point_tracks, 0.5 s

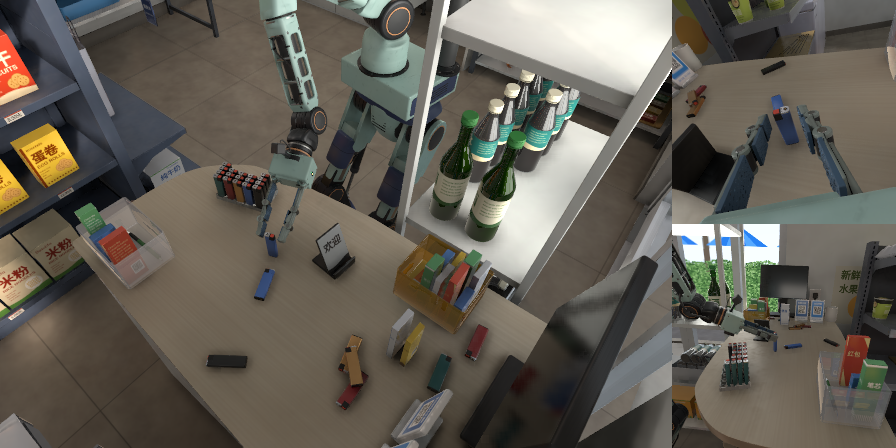R -143 14 1015, -28 93 -22, -95 -24 20, 40. Base. Camera 866, 0 -63 -77
0: (288.0, 180.9, 1.041)
1: (284.4, 232.3, 1.009)
2: (259.8, 225.9, 1.021)
base: (0.000, 0.000, 0.000)

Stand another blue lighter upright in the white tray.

0: (283.7, 177.0, 1.006)
1: (283.3, 231.9, 1.002)
2: (258.6, 225.4, 1.014)
